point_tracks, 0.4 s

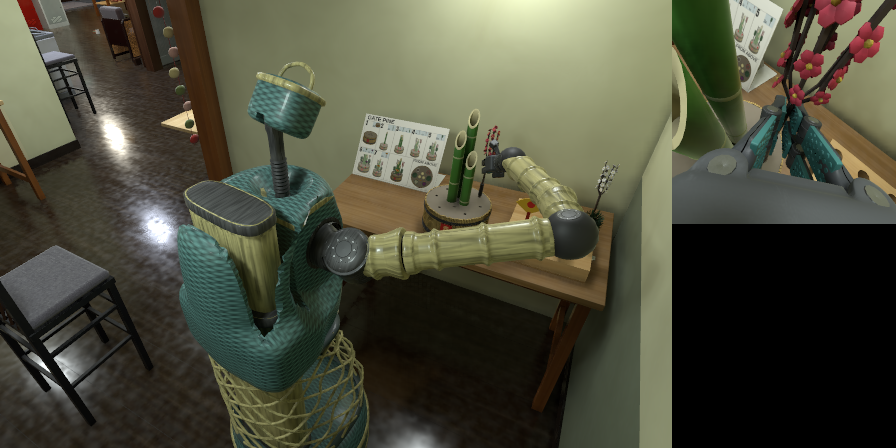R 576 -218 1624, 0 -4 100, 100 -1 0, 7. Base. Camera 1020, -3 -80 -59
0: (498.2, 162.6, 1.504)
1: (482.6, 165.7, 1.624)
2: (489.8, 165.6, 1.624)
base: (0.000, 0.000, 0.000)

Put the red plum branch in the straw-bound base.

0: (497.8, 164.6, 1.510)
1: (483.4, 167.7, 1.630)
2: (488.6, 167.6, 1.630)
